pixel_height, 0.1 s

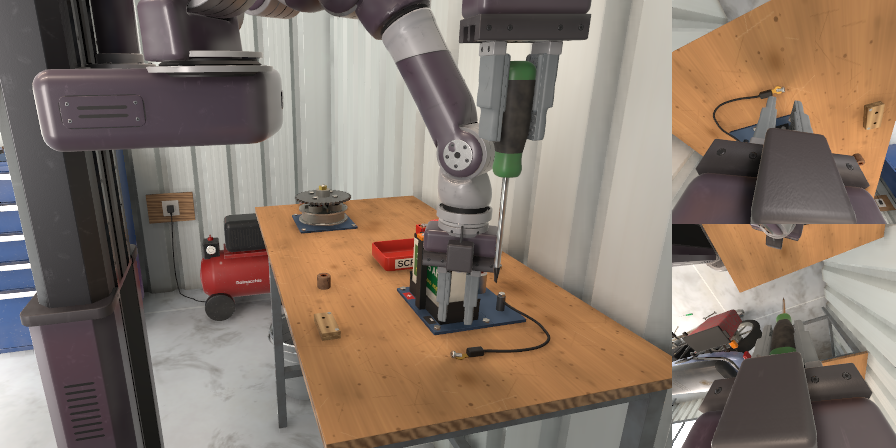R 162 50 442, 0 100 0, 100 0 9, 30. L 164 320 587, -1 100 0, -96 -1 29, 23. Base. Camera 395, 0 31 95, 100 1 0

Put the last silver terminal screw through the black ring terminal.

R510125346500500500470 L452311074499542500500 B500500500
